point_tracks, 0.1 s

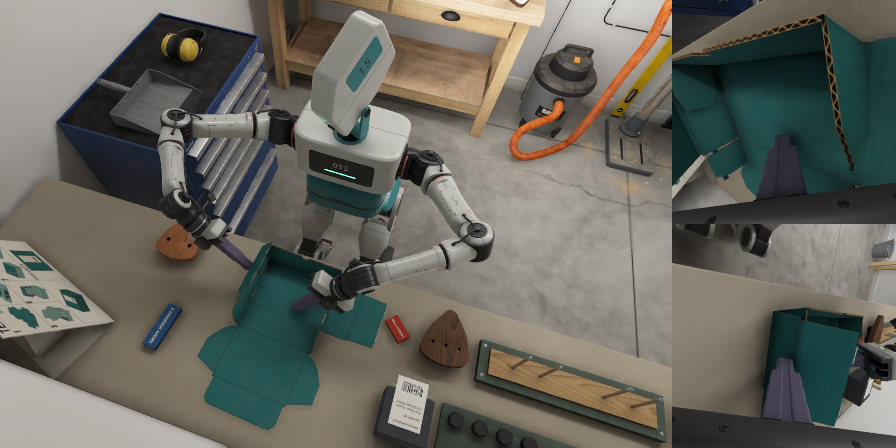R -253 114 1184, 60 64 48, 70 -12 -71, 0. L -109 232 1183, -69 38 62, 69 59 41, 0. Base. Camera 1151, 3 -52 -85
0: (214.6, 237.0, 1.127)
1: (244.0, 263.5, 1.192)
2: (247.8, 263.1, 1.177)
10: (325.1, 293.3, 1.109)
11: (299.1, 306.7, 1.187)
12: (294.0, 303.1, 1.179)
base: (0.000, 0.000, 0.000)

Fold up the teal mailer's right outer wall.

0: (200.5, 242.8, 1.115)
1: (227.5, 270.7, 1.184)
2: (231.6, 270.8, 1.170)
10: (323.8, 296.7, 1.126)
11: (299.5, 309.8, 1.207)
12: (294.3, 306.4, 1.199)
base: (0.000, 0.000, 0.001)
